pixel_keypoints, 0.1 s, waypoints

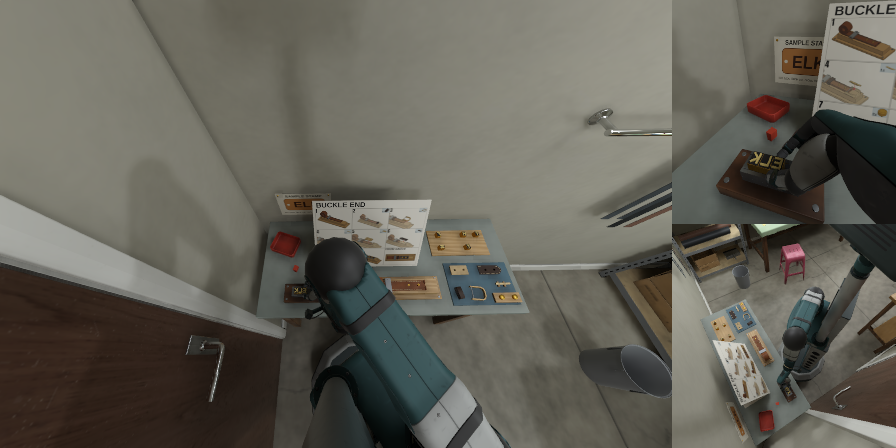R -113 246 833, -64 36 68, 5 -86 50, 9, tips 15 30 125, 15 62 125, 7 44 65. Base. Head 55 60. Camera 904, 0 -50 -87

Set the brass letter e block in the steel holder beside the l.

R488588499468605496469589503t500496500i500504500m500500500 B500500500 E499500
